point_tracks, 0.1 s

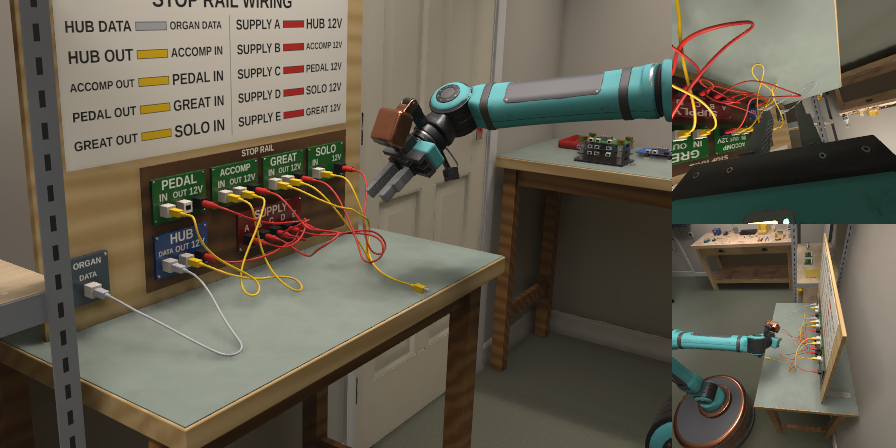R 82 -59 1438, -66 71 -23, 54 23 -81, 32. Base. Camera 1374, 1 -96 -27
0: (420.4, 146.2, 1.466)
1: (371.1, 188.3, 1.459)
2: (387.4, 193.9, 1.417)
base: (0.000, 0.000, 0.000)

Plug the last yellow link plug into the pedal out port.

0: (427.0, 154.0, 1.476)
1: (384.0, 199.0, 1.449)
2: (405.9, 203.9, 1.415)
